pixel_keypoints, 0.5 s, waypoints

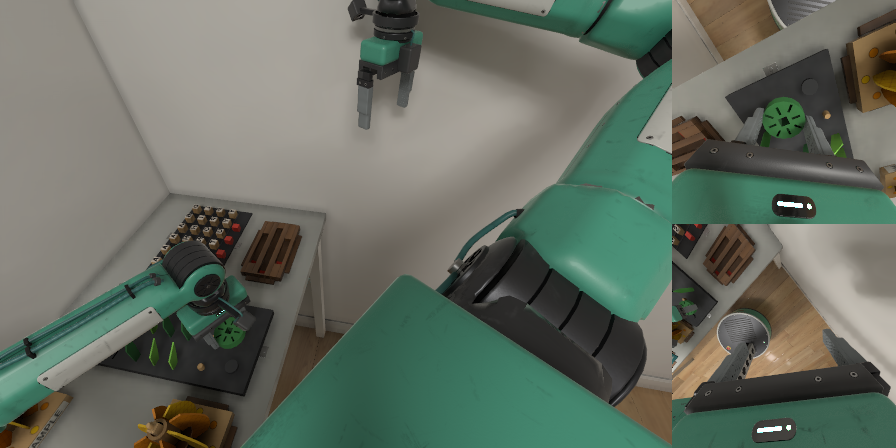R 91 -212 562, 0 70 71, 67 -52 52, 110. L -218 216 615, 0 70 71, -70 51 -50, 58. Base. Camera 654, 0 -70 -71

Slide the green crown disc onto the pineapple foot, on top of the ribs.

R556219497526347498567313498 L271685036291769103343709125 B500500500
